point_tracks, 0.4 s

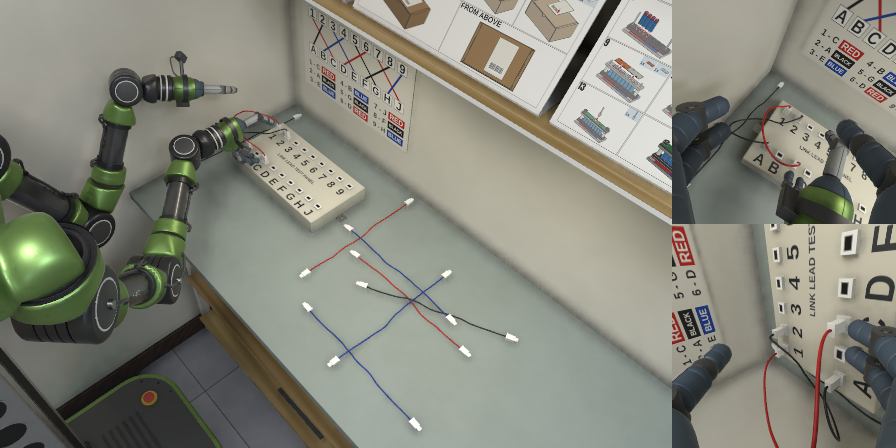R -199 -226 1624, 60 0 80, -46 82 34, 93, tips 0 -52 145, 12 58 146, -12 57 146. L -305 -338 1528, 48 -18 86, 88 13 -46, 86, tips 0 52 146, 12 -51 147, -12 -51 146. Base. Camera 1218, 0 -65 -76
0: (227.4, 133.1, 1.527)
1: (269.3, 120.0, 1.605)
2: (251.9, 156.7, 1.642)
3: (0.000, -0.052, 0.145)
4: (0.012, 0.058, 0.146)
5: (-0.012, 0.057, 0.146)
10: (180.6, 87.7, 1.425)
11: (230.7, 89.0, 1.504)
12: (197.6, 87.9, 1.553)
13: (0.000, 0.052, 0.146)
14: (0.012, -0.051, 0.147)
15: (-0.012, -0.051, 0.146)
base: (0.000, 0.000, 0.000)

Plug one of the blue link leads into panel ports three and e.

0: (227.1, 132.6, 1.526)
1: (268.7, 120.5, 1.604)
2: (252.2, 155.3, 1.640)
3: (0.000, -0.053, 0.145)
4: (0.012, 0.052, 0.146)
5: (-0.012, 0.051, 0.146)
10: (180.7, 87.9, 1.426)
11: (230.8, 89.1, 1.504)
12: (197.8, 88.0, 1.553)
13: (0.000, 0.053, 0.146)
15: (-0.012, -0.052, 0.146)
base: (0.000, 0.000, -0.001)
